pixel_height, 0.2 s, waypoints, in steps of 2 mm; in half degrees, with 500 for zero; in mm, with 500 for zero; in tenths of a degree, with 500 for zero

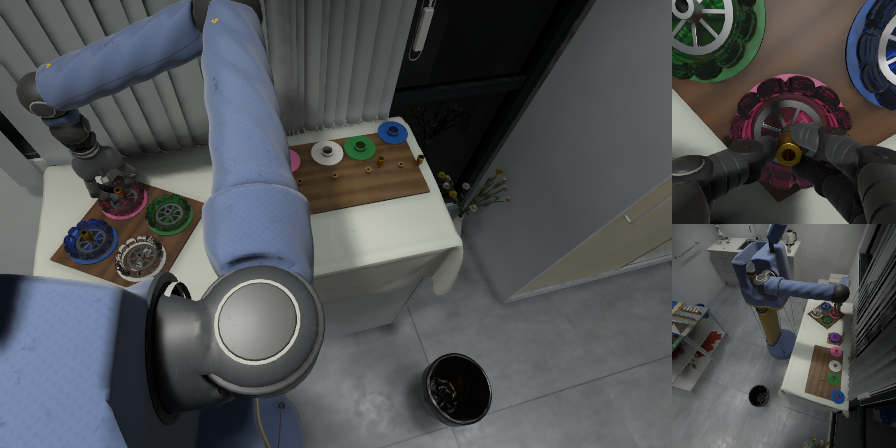R -554 935 646, -1 100 6, -85 3 -52, 11, tips 0 -17 176, 15 16 178, -15 17 178. Base. Camera 1908, 6 86 51, 100 -7 0

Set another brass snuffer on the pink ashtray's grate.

R118188487500500500509t500495500i500505500m500505500
